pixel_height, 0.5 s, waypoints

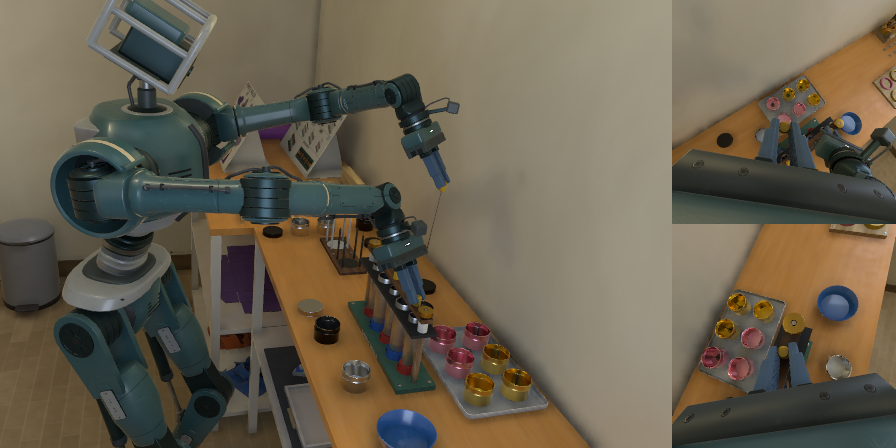R 223 635 1070, 41 82 -40, -69 -2 -72, 15. L 270 439 1234, 50 82 -27, -49 2 -87, 15. Base. Camera 830, 4 41 91, 100 -9 0

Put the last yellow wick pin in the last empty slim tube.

R415295194500500501510 L441179390500500500486 B500500500
